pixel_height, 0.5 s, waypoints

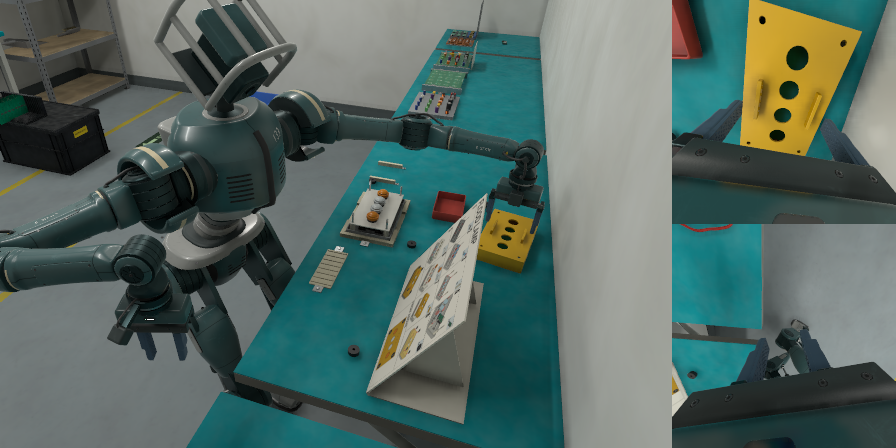R -288 673 562, 1 100 0, -100 1 1, 44. L 496 747 1089, -1 100 -2, 87 0 -49, 110. Base. Camera 826, 1 57 82, 100 -2 0

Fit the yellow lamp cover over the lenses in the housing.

L508228054501500498500 B500500500
